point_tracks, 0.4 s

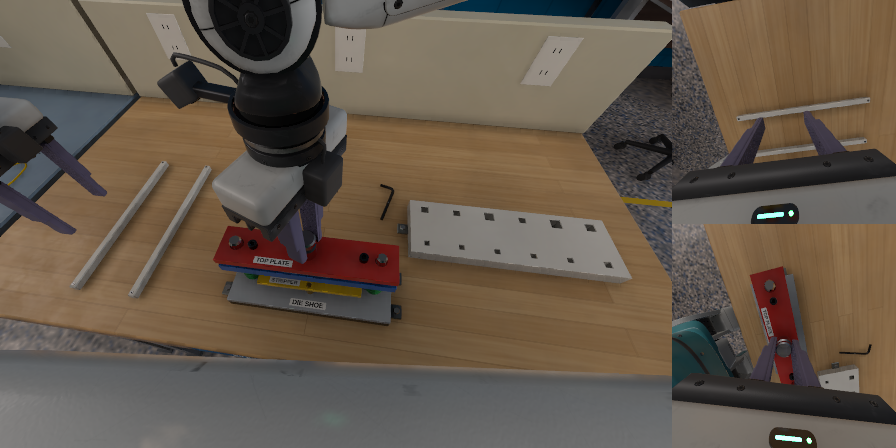R -42 25 346, -1 55 83, 49 -72 49, 27. L -449 -28 453, 0 56 83, 14 -82 55, 73. Camera 449, 0 -56 -83
0: (292.6, 179.3, 0.246)
1: (294.1, 255.1, 0.335)
2: (313.2, 228.5, 0.358)
10: (7.1, 153.5, 0.354)
11: (96.5, 187.1, 0.479)
12: (60.0, 228.9, 0.428)

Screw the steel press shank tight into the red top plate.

0: (293.9, 181.2, 0.245)
1: (298.0, 243.8, 0.344)
2: (313.0, 241.5, 0.346)
10: (7.0, 153.5, 0.353)
11: (96.5, 187.1, 0.478)
12: (60.1, 229.0, 0.427)
